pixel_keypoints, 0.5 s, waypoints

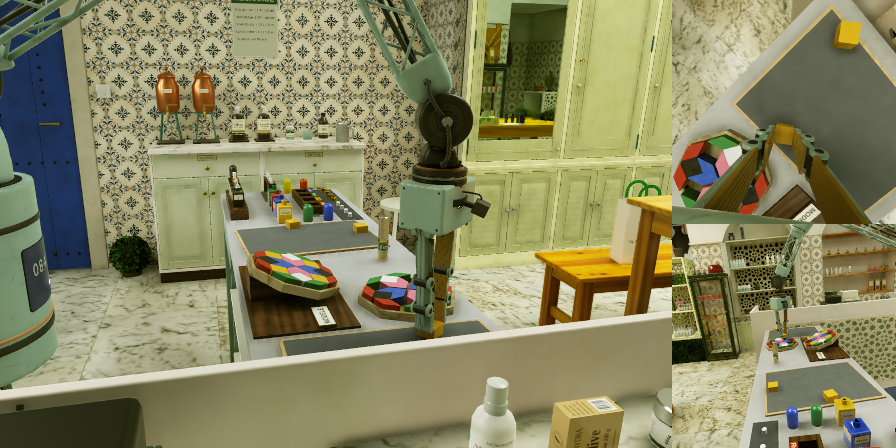R 168 158 946, -1 96 27, -62 21 -76, 34. Camera 1204, 1 -96 -27

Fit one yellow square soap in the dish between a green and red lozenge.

R597513499596608485591613512
